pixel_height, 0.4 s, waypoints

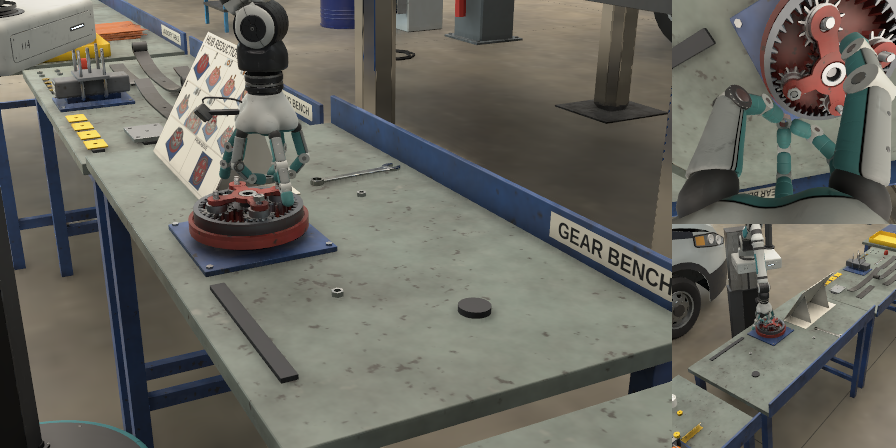R -116 456 1346, 0 100 0, 79 0 61, 14, tips 0 -15 132, 90 -29 145, 9 13 132, -9 12 132, -100 -33 140. Base. Camera 584, -1 37 93, 100 2 0

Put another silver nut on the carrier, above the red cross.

R221180119500513500486t500504498i500500500m498497498r503498498l500500501 B500500500
